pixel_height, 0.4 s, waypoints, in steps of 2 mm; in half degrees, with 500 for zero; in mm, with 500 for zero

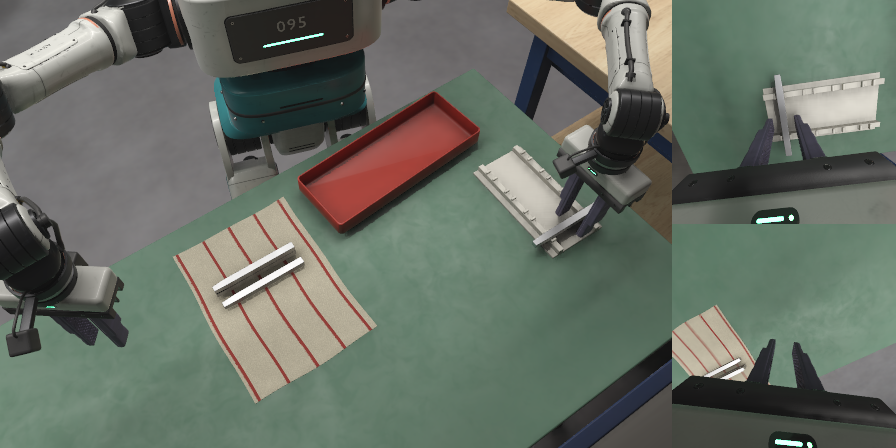R -354 767 303, 0 100 0, -100 0 7, 32. L 356 873 536, -1 100 1, -53 -1 85, 38. Camera 1763, -4 85 52, 100 5 0

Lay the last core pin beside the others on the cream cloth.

R104334498 L573217445500500500462
